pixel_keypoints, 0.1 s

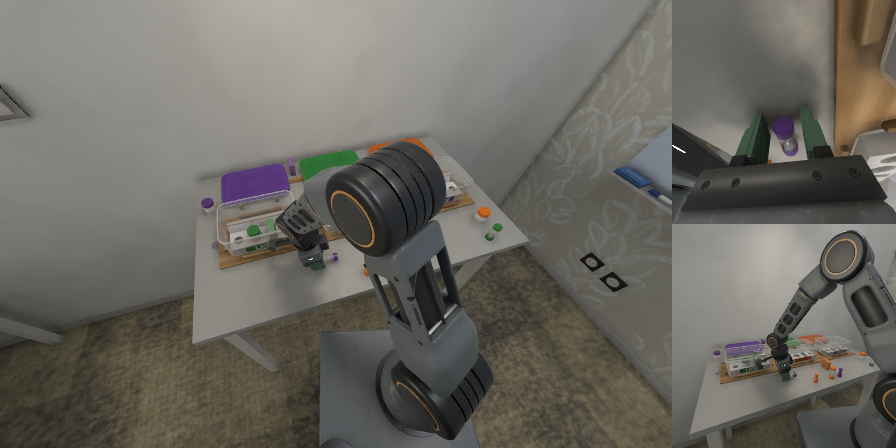R -54 100 723, 20 58 79, -17 -78 61, 40. Base. Head -2 52. Camera 642, 0 -61 -79

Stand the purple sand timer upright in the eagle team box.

R468517499482559508479541491 E499500
